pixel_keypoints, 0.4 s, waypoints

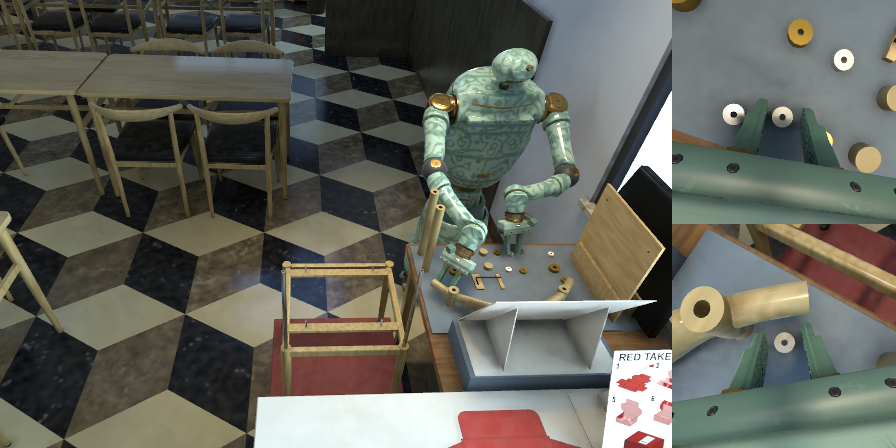R 371 213 1623, -45 88 17, -73 -47 49, 35. L 667 102 1780, 5 96 28, -97 11 -21, 35. Base. Camera 1976, 5 -76 -65

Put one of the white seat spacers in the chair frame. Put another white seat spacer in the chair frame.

R623549504608596509603591498 L675495503672541505676540501 B500500500
